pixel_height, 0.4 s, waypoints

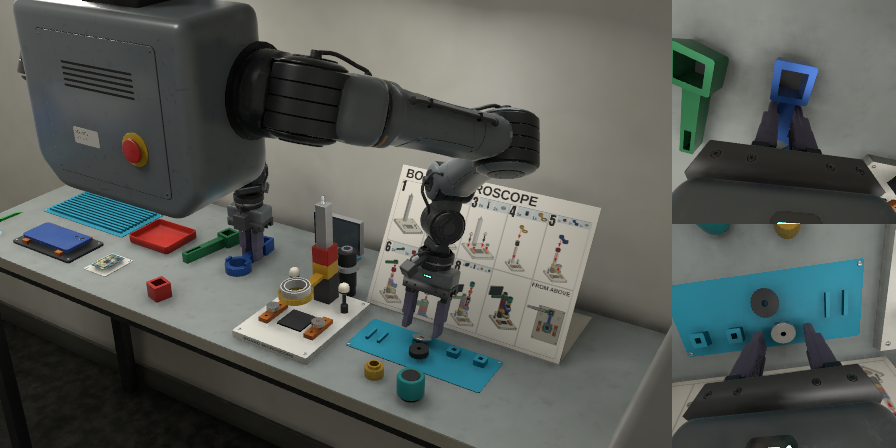R 150 878 1339, -17 97 -17, -86 -6 51, 54. L -213 901 1691, 0 100 -1, 88 0 -47, 19. Base. Camera 914, -1 44 90, 100 2 0

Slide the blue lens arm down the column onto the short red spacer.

R421324036500500500500 L266220136500503500490 B500500500
